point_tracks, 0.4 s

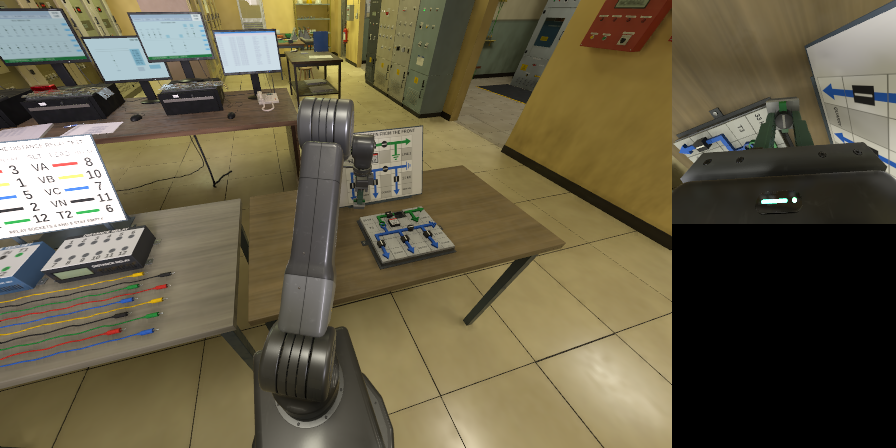R 97 -103 938, 0 73 69, 4 -69 73, 23. Base. Head -16 43. Camera 1469, 0 -73 -69
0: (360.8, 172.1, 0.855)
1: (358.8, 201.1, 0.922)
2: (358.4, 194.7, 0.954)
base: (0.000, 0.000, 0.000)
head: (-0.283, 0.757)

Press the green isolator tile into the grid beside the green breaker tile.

0: (394.8, 174.7, 0.851)
1: (390.5, 201.9, 0.926)
2: (388.7, 198.9, 0.940)
